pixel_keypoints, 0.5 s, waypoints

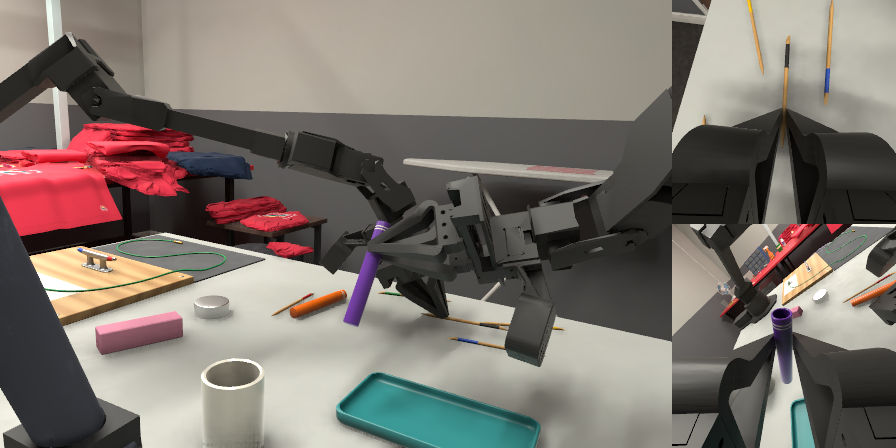R 44 26 479, -92 17 34, 38 43 82, 14. L 133 111 648, 48 87 15, -36 35 -87, 3. Camera 256, 3 -98 -20

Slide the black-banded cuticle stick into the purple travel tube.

R676509501541530504549548497 L545402468584534482593523463
